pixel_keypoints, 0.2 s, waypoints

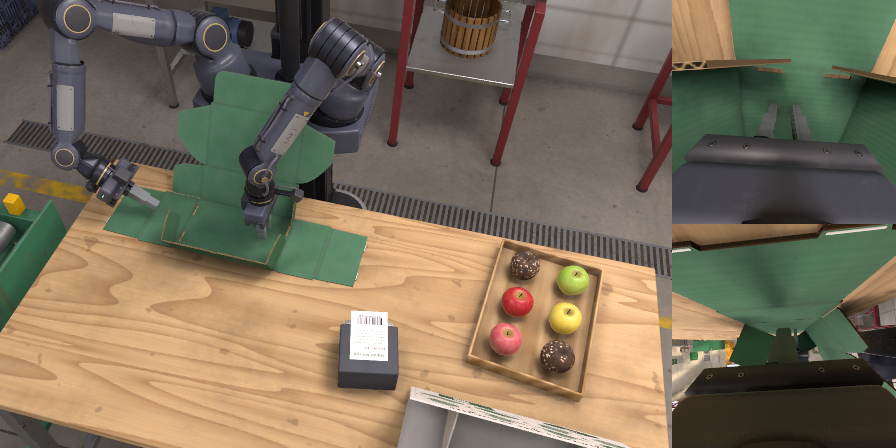R -448 -51 1592, 81 52 28, 26 -74 62, 0. L -175 14 1582, -2 64 77, -25 74 -62, 20. Base. Camera 1246, 2 -64 -77

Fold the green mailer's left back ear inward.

R276402527317447526321435528 L424463505425520505430502505 B500500500
